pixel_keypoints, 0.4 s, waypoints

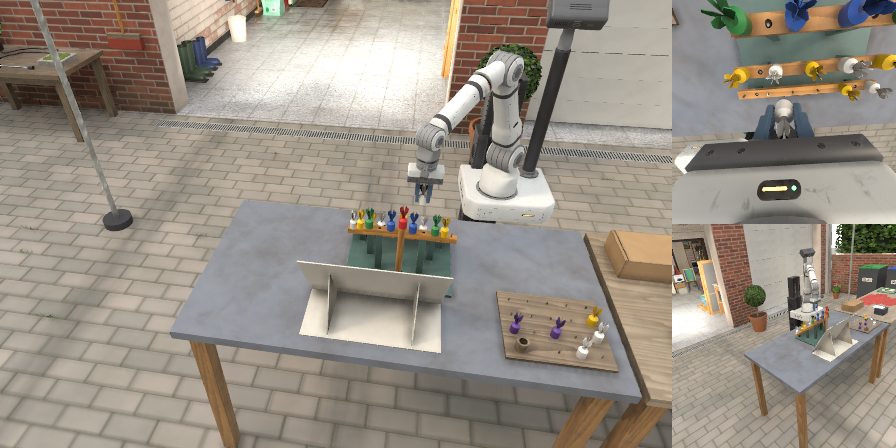R 285 -85 1525, 1 78 62, -99 -9 14, 25. Base. Camera 1126, -1 -78 -62

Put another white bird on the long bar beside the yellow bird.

R562422541565467540554465539 B500500500
